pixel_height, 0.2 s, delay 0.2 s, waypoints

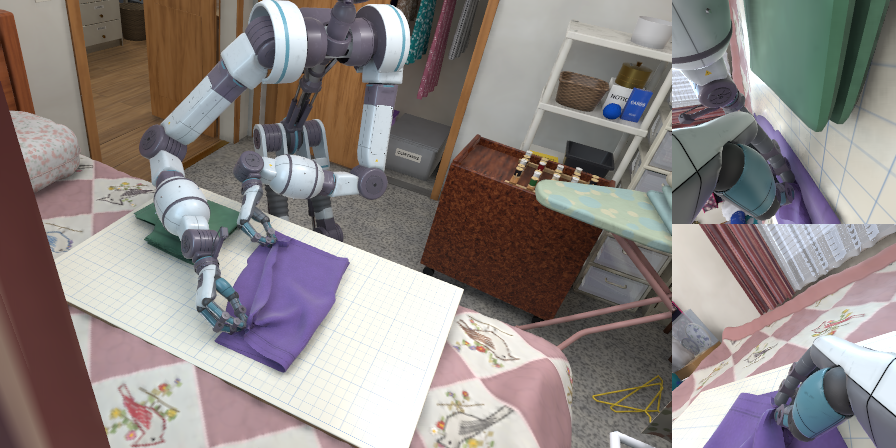R -107 931 873, 82 43 -37, -41 0 -91, 0, tips 21 53 151, 30 72 154, 6 68 153. L -71 935 1224, 76 52 -39, 50 -10 86, 0, tips 22 -50 152, 30 -69 155, 6 -67 152. Base. Camera 978, 8 57 82, 99 -14 0

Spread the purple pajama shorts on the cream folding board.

R239320048500500500514t500487502i500503501m500506502 L270238043500500501513t499509502i499494500m500493502 B500500500
